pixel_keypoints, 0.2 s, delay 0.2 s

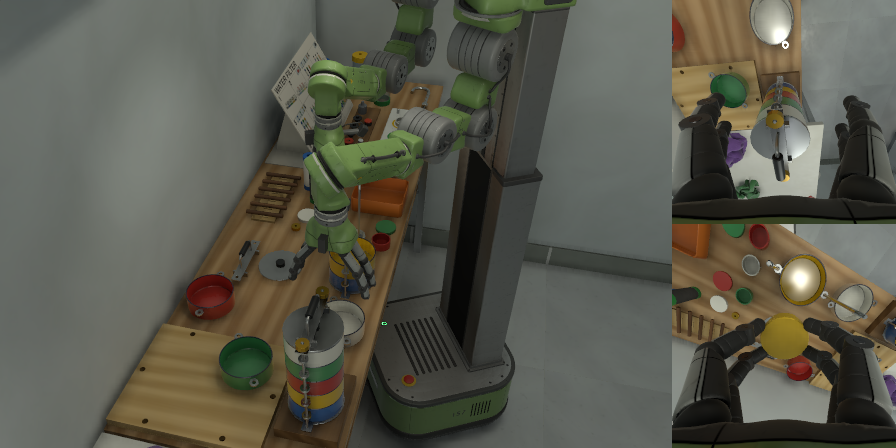R -17 -107 1604, 0 77 64, 21 62 -75, 40, tips 19 -27 146, 18 29 146, -18 30 146, -18 -28 146. L -8 103 1316, 1 78 63, 94 22 -28, 126, tips 19 75 147, 18 -74 147, -18 -74 147, -18 74 147. Base. Camera 1224, -1 -77 -63

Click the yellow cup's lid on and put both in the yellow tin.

R516362469510422465522436475t500506499i500492498m500492498r500510498 L494507500531592500460565500t500500500i500500500m500500500r500500500 B500500500
